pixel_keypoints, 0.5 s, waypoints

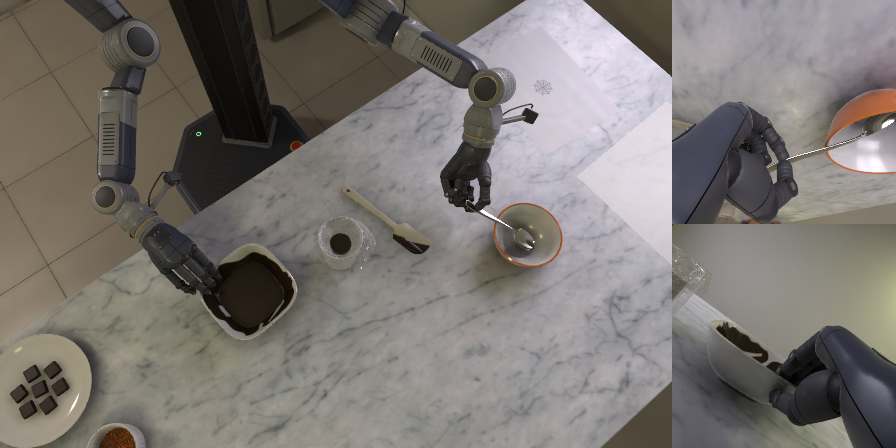R -236 101 982, 56 68 46, 50 16 -85, 0, tips 16 37 124, 21 52 125, 4 54 124, -12 64 121, -28 50 109. L 269 -19 989, 10 99 -13, 36 -16 -92, 0, tips 18 -38 105, 20 -51 107, 6 -44 71, -10 -41 63, -21 -40 57. Camera 1003, -1 -35 -94

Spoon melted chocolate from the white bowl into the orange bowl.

R332515499375576497377579502t503516494i500494498m500496498r500495498l500500500 L631392495642481495635484495t502484491i503514489m500500495r500499494l500499496
